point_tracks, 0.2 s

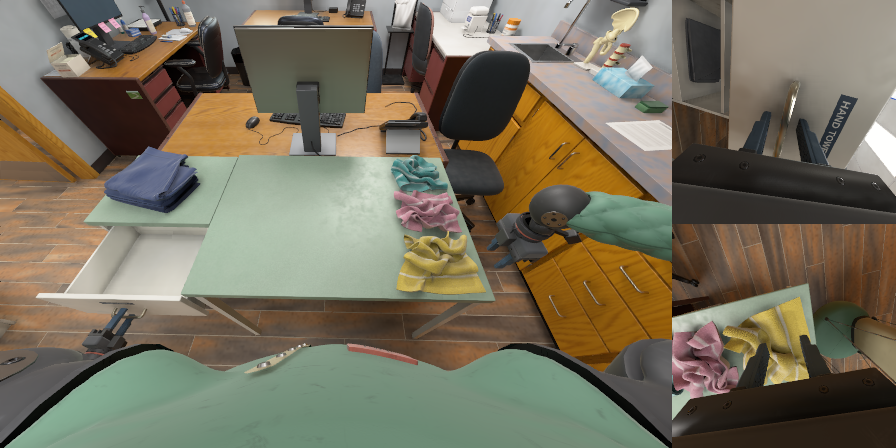R 440 87 614, -1 58 81, -2 81 -58, 44. L -758 329 810, 1 -68 74, 1 -74 -68, 37. Base. Head 0 54. Camera 1511, 0 -58 -81
0: (526.1, 230.7, 0.517)
1: (491.0, 244.8, 0.633)
2: (500.2, 265.6, 0.596)
10: (99.3, 350.2, 0.722)
11: (120.5, 310.2, 0.791)
12: (130.3, 317.4, 0.829)
base: (0.000, 0.000, 0.000)
head: (-0.002, 0.949)

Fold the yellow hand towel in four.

0: (525.9, 230.8, 0.517)
1: (490.9, 244.9, 0.633)
2: (500.0, 265.7, 0.596)
10: (97.0, 354.6, 0.715)
11: (118.6, 313.8, 0.784)
12: (128.6, 320.9, 0.822)
